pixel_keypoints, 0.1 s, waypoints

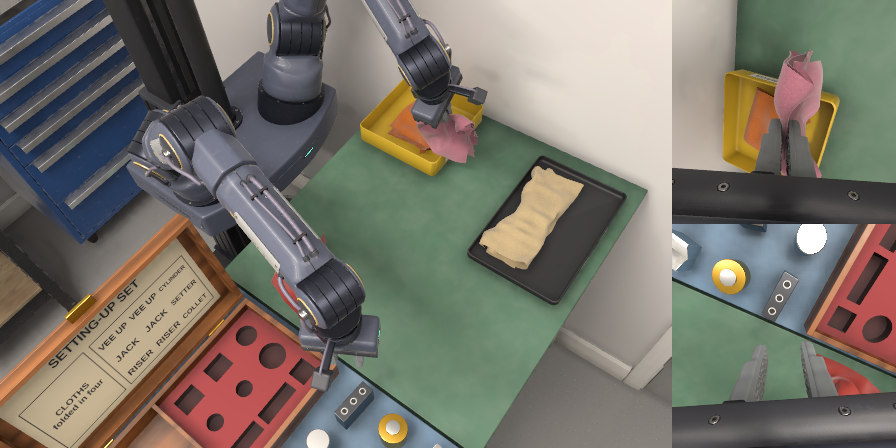R 16 211 954, 10 55 83, -98 -7 17, 31. L 219 -220 1216, 32 21 92, -47 88 -4, 4. Camera 1091, -10 -55 -83

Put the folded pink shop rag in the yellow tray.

R502650500525701499494695500 L591276524599319522603307522
